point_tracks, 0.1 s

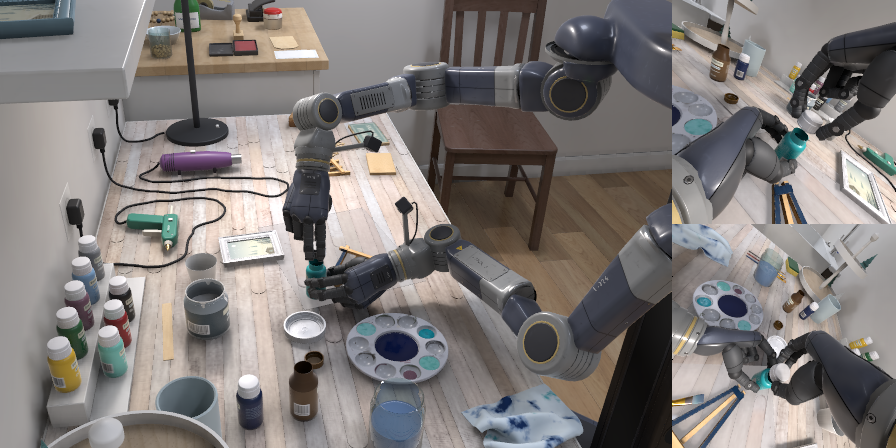R -34 42 1192, -2 85 53, -11 53 -84, 25, tips 15 26 125, 24 67 125, 6 65 126, -11 43 56, -22 42 51. L -32 103 1226, -84 14 52, 43 -39 81, 30, tips 15 -24 124, 24 -68 126, 7 -68 125, -10 -43 56, -22 -42 51. Camera 768, 2 -85 -53
0: (315.9, 187.7, 1.128)
1: (317.5, 239.8, 1.211)
2: (314.1, 253.9, 1.173)
3: (0.015, 0.026, 0.125)
4: (0.024, 0.067, 0.125)
5: (0.006, 0.065, 0.126)
6: (-0.011, 0.043, 0.056)
7: (-0.022, 0.042, 0.051)
10: (375.1, 272.8, 1.163)
11: (323.8, 273.3, 1.246)
12: (311.4, 285.9, 1.206)
13: (0.015, -0.024, 0.124)
14: (0.024, -0.068, 0.126)
15: (0.007, -0.068, 0.125)
16: (-0.010, -0.043, 0.056)
17: (-0.022, -0.042, 0.051)

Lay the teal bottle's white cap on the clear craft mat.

0: (304.8, 188.2, 1.129)
1: (307.2, 242.7, 1.205)
2: (303.5, 251.8, 1.180)
3: (0.016, 0.038, 0.122)
4: (0.023, 0.062, 0.124)
5: (0.006, 0.060, 0.124)
7: (-0.021, 0.042, 0.051)
10: (375.0, 273.0, 1.164)
11: (322.1, 275.2, 1.241)
12: (313.2, 284.3, 1.211)
13: (0.015, -0.028, 0.123)
14: (0.023, -0.066, 0.125)
15: (0.007, -0.067, 0.125)
